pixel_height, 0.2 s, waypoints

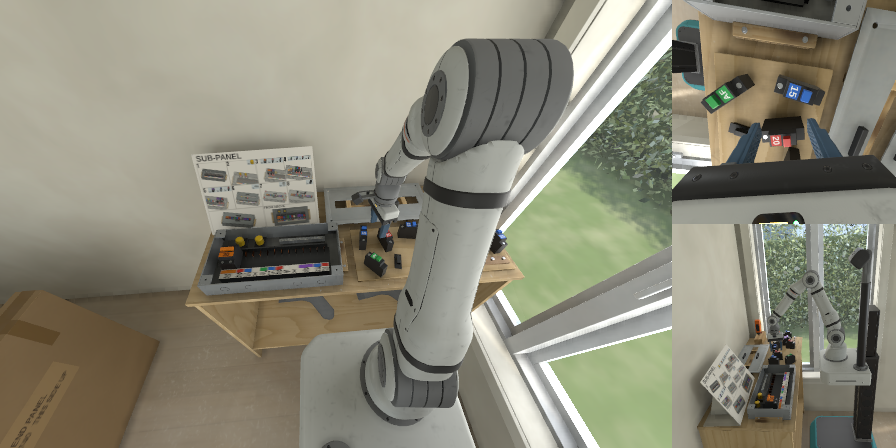R 142 575 487, -1 100 0, -31 0 95, 60. Base. Head -5 49. Camera 694, 0 76 66, 100 0 0

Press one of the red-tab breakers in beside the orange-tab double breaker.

R386224119500498499500 B500500500
